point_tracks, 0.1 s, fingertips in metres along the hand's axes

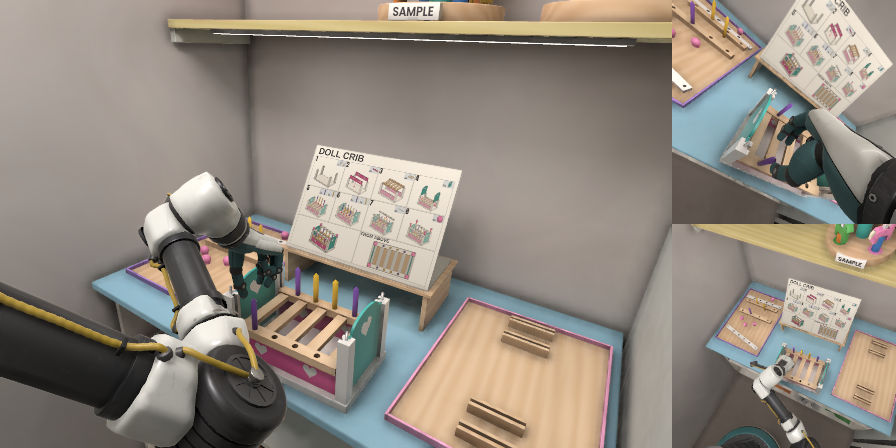R -153 113 779, -3 92 38, 56 -30 77, 36, tips 15 21 125, 24 72 125, 6 73 125, -10 41 66, -21 39 60. Base. Camera 601, 3 -92 -40
0: (249.9, 224.4, 0.734)
1: (241.8, 290.3, 0.758)
2: (263.4, 277.9, 0.801)
3 thumb: (0.015, 0.021, 0.125)
4 index: (0.024, 0.072, 0.125)
5 middle: (0.006, 0.073, 0.125)
6 ring: (-0.010, 0.041, 0.066)
7 little: (-0.021, 0.039, 0.060)
base: (0.000, 0.000, 0.000)

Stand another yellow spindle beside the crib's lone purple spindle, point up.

0: (252.4, 202.9, 0.752)
1: (243.8, 267.3, 0.779)
2: (264.7, 256.0, 0.822)
7 little: (-0.021, 0.039, 0.059)
